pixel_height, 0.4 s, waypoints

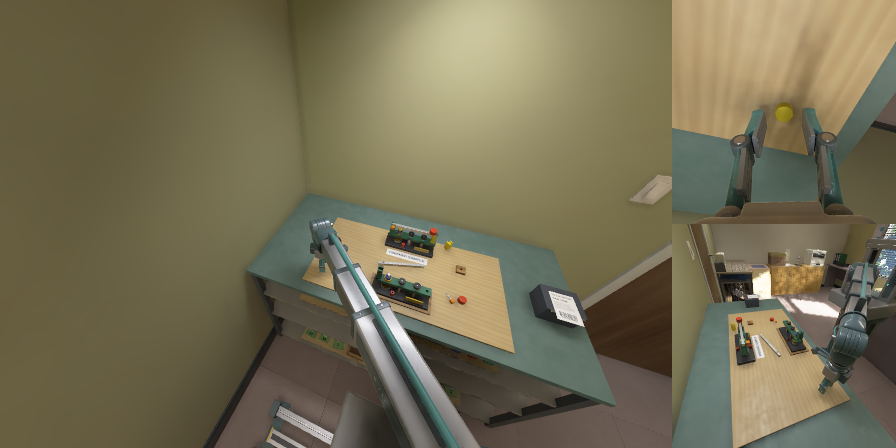R -57 802 592, 0 100 0, -6 0 -100, 38. Base. Camera 844, 0 69 73, 100 0 0

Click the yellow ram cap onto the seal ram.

R322266028 B500500500
